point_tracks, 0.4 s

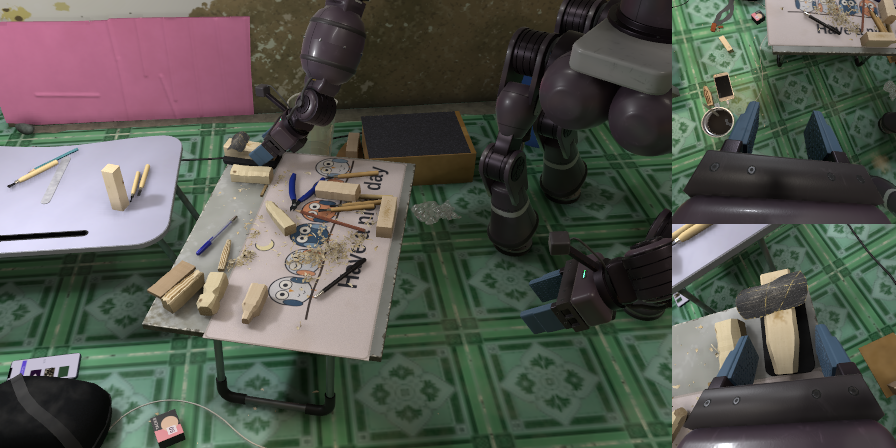R -161 -172 1564, -68 42 60, 28 -61 75, 71. L 292 117 994, -68 33 65, 39 -59 71, 57. Camera 1169, -2 -77 -64
0: (298.3, 119.8, 1.492)
1: (256.6, 157.8, 1.530)
2: (270.9, 136.6, 1.598)
10: (617.2, 280.9, 0.916)
11: (542.7, 286.6, 1.021)
12: (533.2, 322.6, 0.967)

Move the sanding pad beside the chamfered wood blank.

0: (309.2, 96.2, 1.446)
1: (264.2, 134.5, 1.481)
2: (278.5, 114.0, 1.550)
10: (617.3, 281.0, 0.916)
11: (542.8, 286.6, 1.021)
12: (533.2, 322.6, 0.967)
